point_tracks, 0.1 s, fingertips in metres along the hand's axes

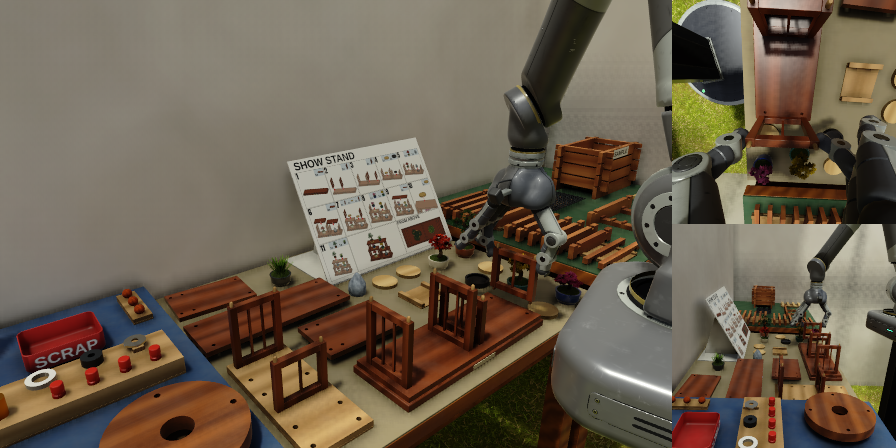R 343 58 937, 2 94 35, -62 -26 74, 86, tips 0 -58 176, 30 105 172, 0 52 178, -30 100 175. Base. Camera 524, -3 -94 -35
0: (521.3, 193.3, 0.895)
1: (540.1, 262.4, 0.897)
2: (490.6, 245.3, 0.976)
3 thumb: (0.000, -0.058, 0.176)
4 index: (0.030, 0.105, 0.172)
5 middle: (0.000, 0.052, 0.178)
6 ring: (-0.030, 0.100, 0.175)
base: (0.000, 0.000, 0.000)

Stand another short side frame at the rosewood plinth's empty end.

0: (520.1, 198.0, 0.895)
1: (534.7, 265.6, 0.904)
2: (492.6, 250.4, 0.971)
3 thumb: (0.000, -0.044, 0.175)
4 index: (0.030, 0.108, 0.170)
5 middle: (0.000, 0.030, 0.176)
